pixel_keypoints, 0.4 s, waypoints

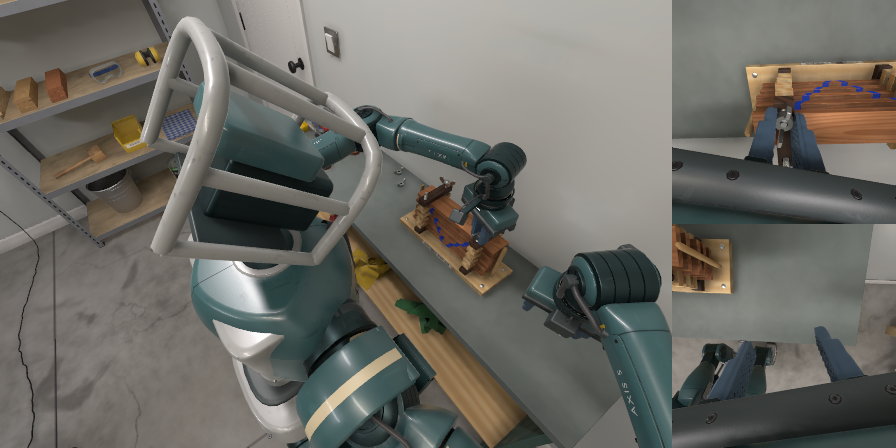R 359 155 516, 28 46 84, 73 46 -50, 64. L 322 25 695, 19 60 78, -30 -72 63, 17. Base. Camera 750, -11 -64 -76

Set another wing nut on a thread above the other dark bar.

R741610501 L651465511639512501644522517 B500500500
